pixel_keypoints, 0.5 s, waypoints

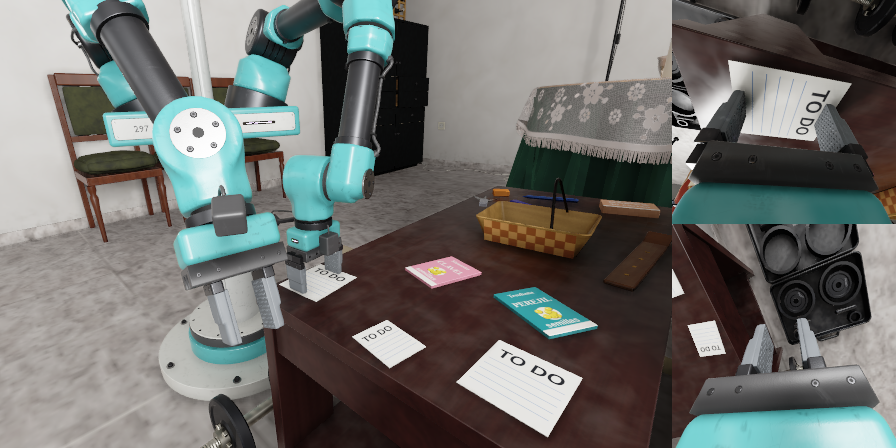R -85 100 348, 29 95 -8, -82 21 -52, 33. L -38 99 674, 3 94 33, 66 -27 71, 87. Camera 822, -4 -95 -32

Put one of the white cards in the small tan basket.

R383477500 L479487513494557525467593498
